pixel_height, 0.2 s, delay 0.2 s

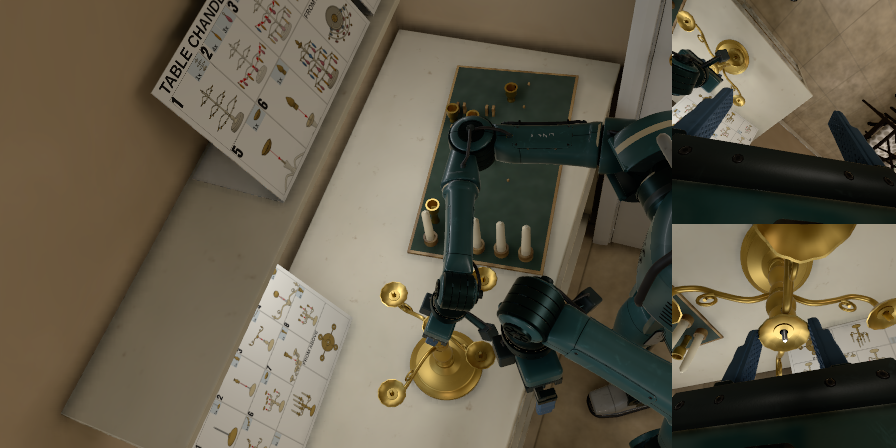R -93 1390 546, -24 97 9, -39 -1 -92, 54. L 52 1045 341, 0 100 0, 22 0 -98, 110. Base. Camera 1626, -18 85 49, 98 21 0

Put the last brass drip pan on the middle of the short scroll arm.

R436325236500500500512 L528366582 B500500500
